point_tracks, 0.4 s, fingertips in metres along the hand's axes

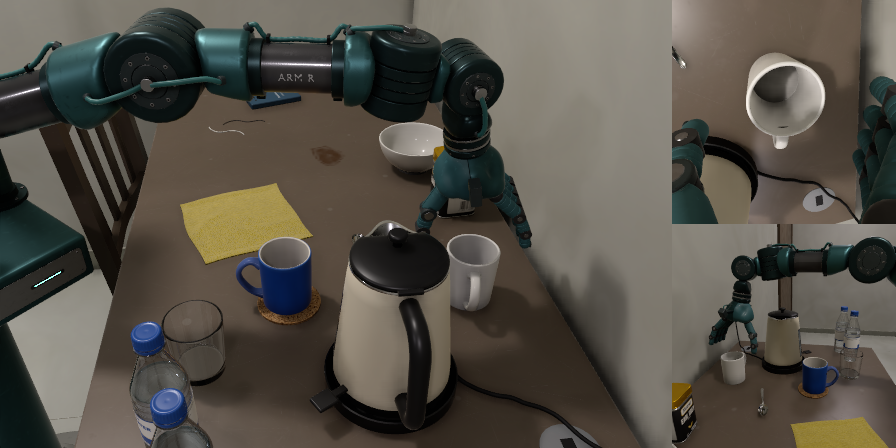R 197 6 891, 18 74 65, 98 -13 -12, 123, tips 0 -72 145, 35 70 146, 12 70 147, -12 70 147, -35 70 147. Camera 666, 0 -81 -58
0: (466.8, 161.3, 0.813)
1: (420.7, 233.5, 0.900)
2: (519.9, 220.9, 0.883)
3 thumb: (0.000, -0.072, 0.145)
4 index: (0.035, 0.070, 0.146)
5 middle: (0.012, 0.070, 0.147)
6 ring: (-0.012, 0.070, 0.147)
7 little: (-0.035, 0.070, 0.147)

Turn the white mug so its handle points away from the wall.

0: (466.0, 171.8, 0.814)
1: (419.9, 238.1, 0.909)
2: (519.4, 230.3, 0.884)
3 thumb: (0.000, -0.073, 0.144)
4 index: (0.035, 0.069, 0.147)
5 middle: (0.012, 0.069, 0.147)
7 little: (-0.035, 0.069, 0.147)
